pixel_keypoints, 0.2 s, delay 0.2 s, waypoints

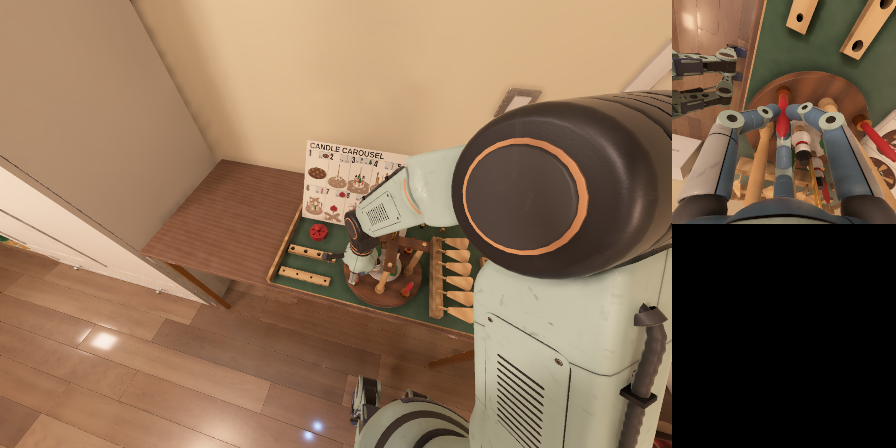R 65 147 682, 0 60 80, 40 -73 55, 9, tips 0 -13 146, 10 5 146, -11 6 146. Base. Camera 743, 0 -59 -81

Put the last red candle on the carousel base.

R524543511519577513521569506t500508496i490495494m509495495 B500500500
